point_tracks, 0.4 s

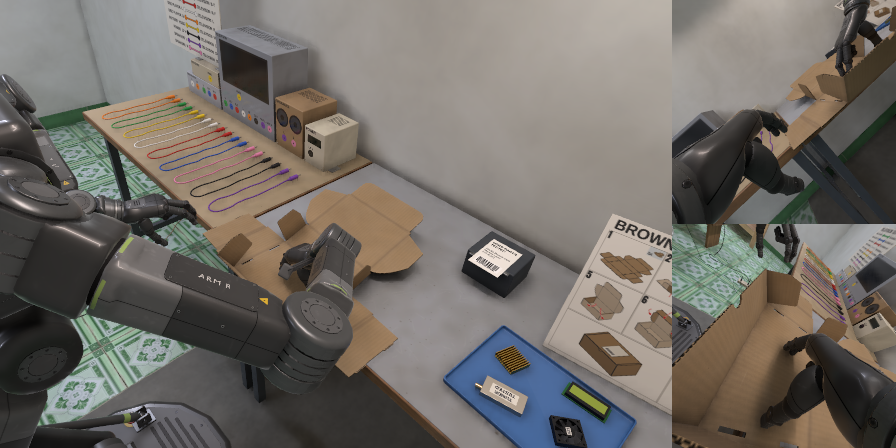R -84 139 1020, -6 76 65, -59 -55 59, 96, tips 15 -13 122, 24 106 124, 6 106 126, -10 40 66, -22 39 60. L -390 15 1107, 44 51 74, -79 62 3, 78, tips 15 0 124, 24 -91 125, 6 -94 125, -10 -41 66, -21 -39 60. Base. Camera 1555, 6 -79 -61
0: (298.7, 245.7, 0.943)
1: (312.3, 300.8, 0.986)
2: (284.7, 268.5, 1.054)
3: (0.015, -0.013, 0.122)
4: (0.024, 0.106, 0.124)
5: (0.006, 0.106, 0.126)
6: (-0.010, 0.040, 0.066)
7: (-0.022, 0.039, 0.060)
10: (140.4, 202.4, 1.018)
11: (161.8, 241.3, 1.109)
12: (192.5, 216.8, 1.105)
13: (0.015, 0.000, 0.124)
14: (0.024, -0.091, 0.125)
15: (0.006, -0.094, 0.125)
16: (-0.010, -0.041, 0.066)
17: (-0.021, -0.039, 0.060)
base: (0.000, 0.000, 0.000)

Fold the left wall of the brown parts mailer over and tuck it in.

0: (297.9, 251.3, 0.950)
1: (310.8, 305.5, 0.992)
2: (284.8, 275.7, 1.058)
3: (0.014, -0.006, 0.124)
5: (0.006, 0.096, 0.127)
7: (-0.021, 0.039, 0.060)
10: (145.0, 215.1, 1.023)
11: (175.2, 243.6, 1.126)
12: (195.9, 214.1, 1.117)
13: (0.015, -0.003, 0.124)
14: (0.024, -0.090, 0.125)
15: (0.006, -0.092, 0.125)
16: (-0.010, -0.040, 0.065)
17: (-0.021, -0.039, 0.059)
